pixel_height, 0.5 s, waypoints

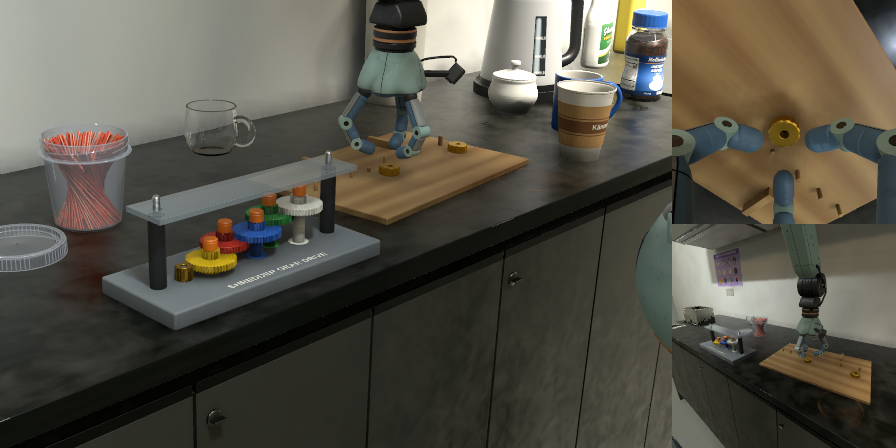R 86 407 1416, -1 100 0, -36 0 -93, 38, tips 0 -27 133, 24 13 132, -24 13 132. Base. Camera 447, 1 34 94, 100 -3 0

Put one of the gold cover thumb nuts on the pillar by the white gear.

R388171012500500500501t500500500i499500500m500500500 B500500500
